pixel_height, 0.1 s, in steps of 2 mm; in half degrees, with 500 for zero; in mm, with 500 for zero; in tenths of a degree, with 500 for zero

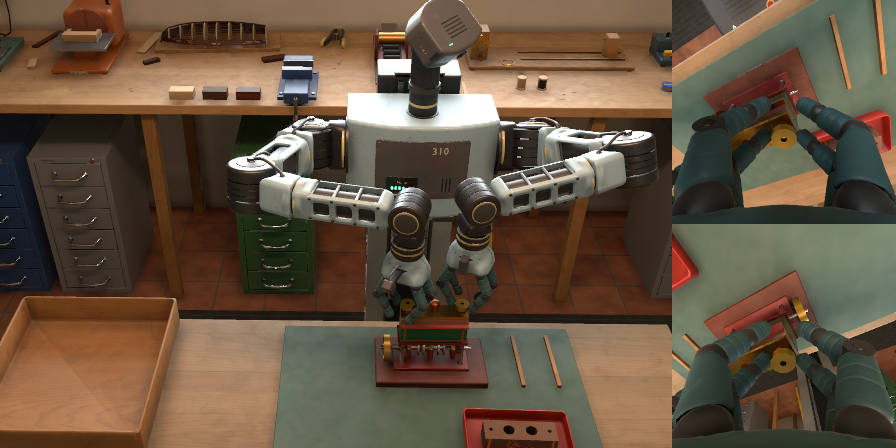R 126 988 1095, 0 100 0, -89 0 46, 23, tips 19 -20 131, 19 20 131, -19 20 131, -19 -21 131. L 247 988 1125, 0 100 -1, 89 -1 -46, 23, tips 19 19 131, 19 -20 131, -19 -20 132, -19 21 131. Base. Camera 2026, 0 59 81, 100 0 0

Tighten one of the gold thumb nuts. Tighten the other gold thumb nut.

R404308519500474500492t500503500i500495499m500495500r500504499 L463296519500474500491t500496500i500505499m500504499r500497499 B500500500
